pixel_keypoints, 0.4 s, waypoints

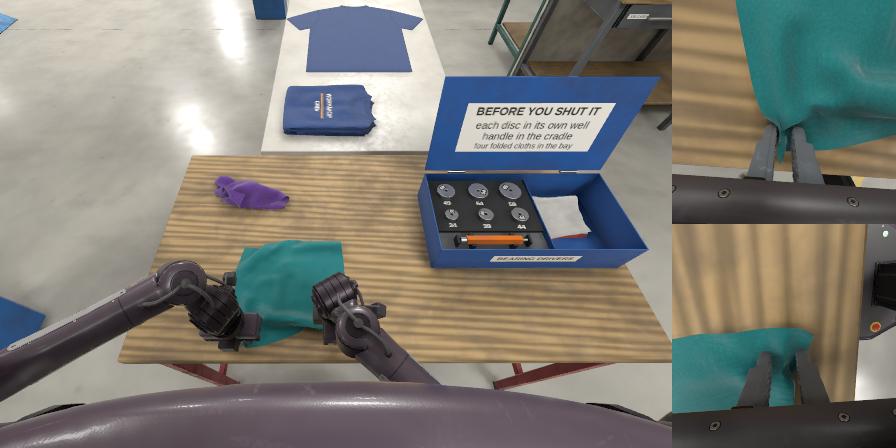R -2 242 723, 0 55 83, 1 83 -55, 22. L -212 264 709, 0 56 83, 100 0 0, 14. Base. Head 0 56. Camera 749, 0 -56 -83

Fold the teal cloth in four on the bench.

R498634496498640500498674493 L390647502416669502394669502 B500500500
